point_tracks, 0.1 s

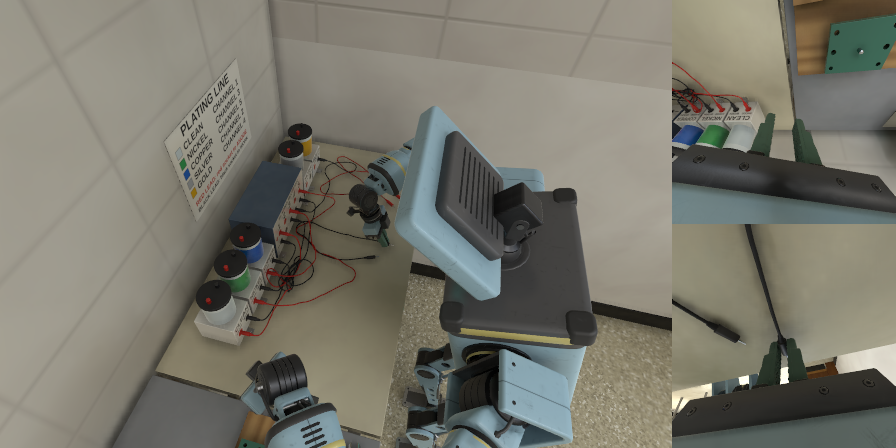R 167 60 1362, 40 69 61, 32 -72 61, 10. L -167 349 864, -35 39 85, -58 62 -53, 26. Base. Camera 1109, 1 -64 -77
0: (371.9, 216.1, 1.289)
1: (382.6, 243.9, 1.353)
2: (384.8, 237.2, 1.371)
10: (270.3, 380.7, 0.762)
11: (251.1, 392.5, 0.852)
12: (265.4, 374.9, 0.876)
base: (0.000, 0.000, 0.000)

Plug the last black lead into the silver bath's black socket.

0: (367.5, 203.3, 1.286)
1: (378.0, 231.9, 1.349)
2: (380.2, 227.8, 1.361)
10: (270.3, 380.8, 0.762)
11: (251.1, 392.6, 0.852)
12: (265.4, 375.0, 0.876)
